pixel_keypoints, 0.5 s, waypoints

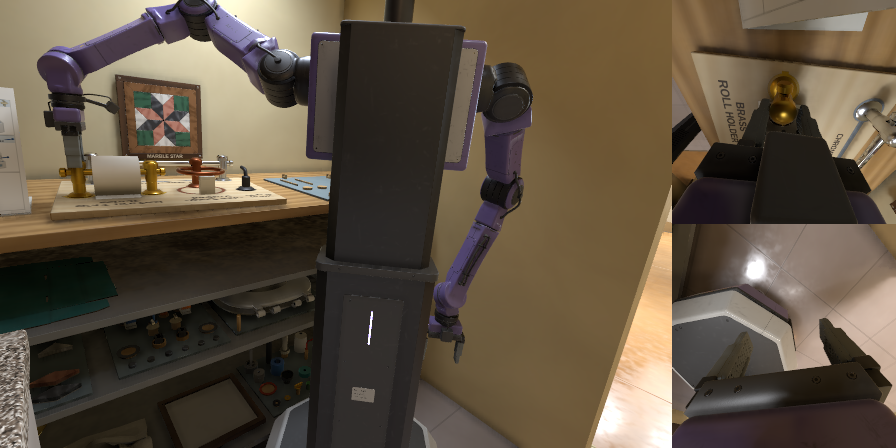R 322 410 1091, -7 96 27, 99 9 -7, 94. L -631 -152 848, -7 96 27, -49 -27 83, 41. Base. Camera 1082, 7 -96 -27

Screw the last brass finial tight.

R607644500 L252292484259371494257374475 B500500500
